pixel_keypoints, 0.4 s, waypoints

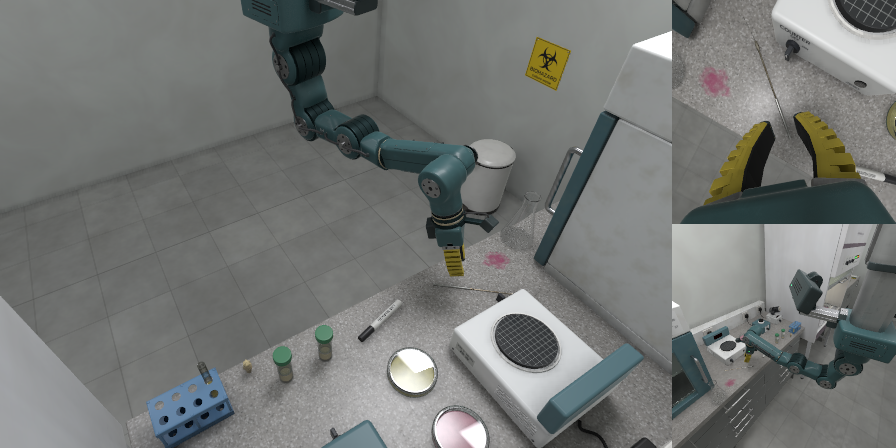R 271 91 962, 30 76 57, -26 64 -72, 30. Base. Camera 1739, -2 -71 -70

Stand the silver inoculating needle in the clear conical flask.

R633514499622559511623580517 B500500500
